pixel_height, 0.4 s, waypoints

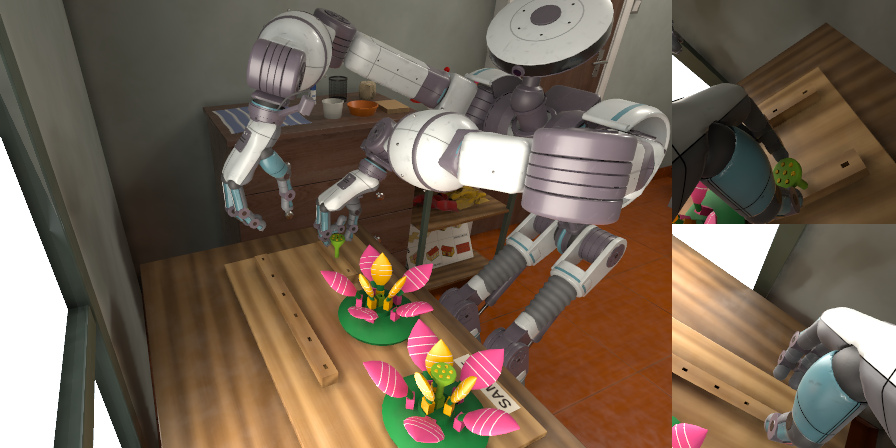R -116 388 713, 31 94 15, -84 34 -41, 40, tips 21 28 153, 34 88 154, 9 88 155. L 11 537 864, 0 100 0, 89 0 46, 20, tips 21 -29 154, 23 -84 155, 8 -54 93. Base. Camera 633, 1 50 86, 100 -2 0

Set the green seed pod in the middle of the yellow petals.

R270210245500500500501t500500500i500500500m500500500 L336235098500500500499t500499500i500500500m500500498 B500500500
